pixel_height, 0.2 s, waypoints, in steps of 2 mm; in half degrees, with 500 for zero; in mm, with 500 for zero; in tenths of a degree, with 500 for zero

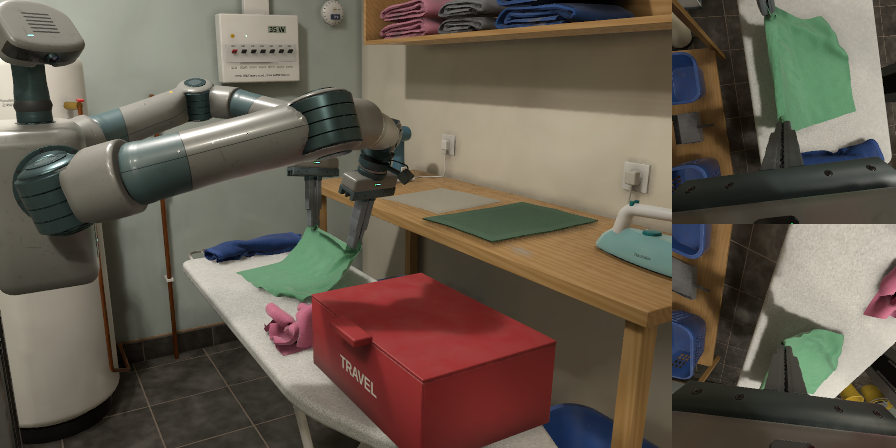R 36 386 1305, -23 96 17, -74 -6 -67, 2. L -64 389 1498, -1 97 -25, -88 -12 -45, 2. Base. Camera 1369, 0 25 97, 100 2 0

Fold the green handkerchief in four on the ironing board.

R363245484505500499498 L322226482499500497499 B500500500
